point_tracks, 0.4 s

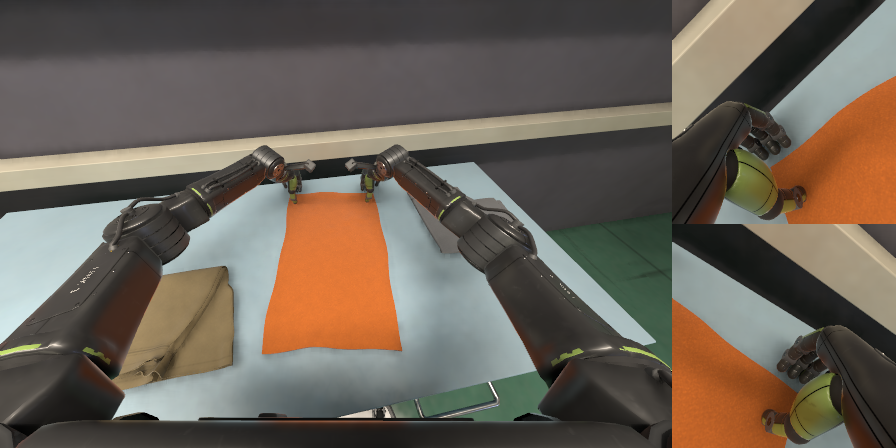R 104 -108 779, -7 66 75, -9 -75 66, 44, tips 15 18 124, 21 76 125, 4 77 125, -12 77 122, -28 79 109. L -137 -103 778, 7 67 74, -6 74 -67, 44, tips 15 -17 125, 21 -76 125, 4 -76 125, -13 -77 122, -28 -79 110. Base. Head 0 49. Camera 1377, 0 -66 -75
0: (371.8, 162.2, 0.690)
1: (366.6, 198.2, 0.759)
2: (363.4, 186.1, 0.800)
3: (0.015, 0.018, 0.124)
4: (0.021, 0.076, 0.125)
5: (0.004, 0.077, 0.125)
6: (-0.012, 0.077, 0.122)
7: (-0.028, 0.079, 0.109)
10: (287.7, 163.4, 0.689)
11: (293.8, 199.6, 0.756)
12: (297.1, 187.5, 0.799)
13: (0.015, -0.017, 0.125)
14: (0.021, -0.076, 0.125)
15: (0.004, -0.076, 0.125)
16: (-0.013, -0.077, 0.122)
17: (-0.028, -0.079, 0.110)
base: (0.000, 0.000, 0.000)
head: (0.001, 0.850)

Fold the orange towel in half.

0: (371.4, 164.0, 0.694)
1: (366.3, 199.6, 0.763)
2: (363.1, 187.5, 0.805)
3: (0.015, 0.017, 0.124)
10: (288.0, 165.2, 0.693)
11: (294.0, 201.0, 0.760)
12: (297.3, 188.8, 0.803)
15: (0.004, -0.077, 0.125)
head: (0.003, 0.850)
